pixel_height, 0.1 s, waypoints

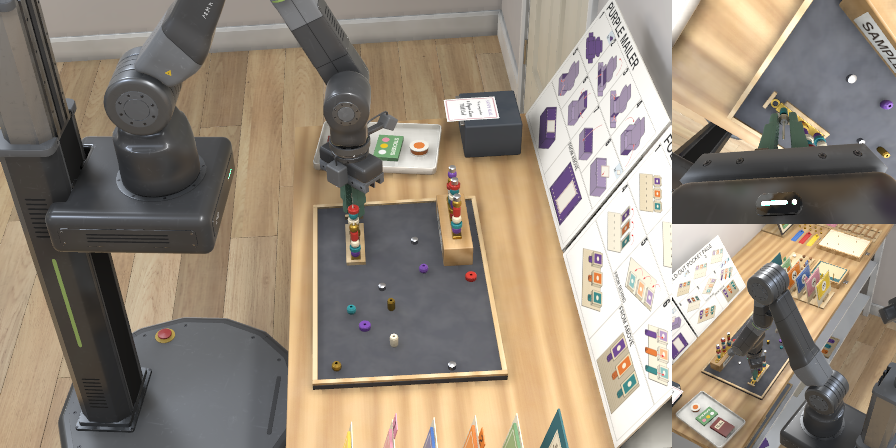R -42 1186 1470, -1 100 0, 70 0 -71, 14. Camera 1244, -4 64 77, 100 6 0

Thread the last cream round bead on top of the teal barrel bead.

R353209053500500500486
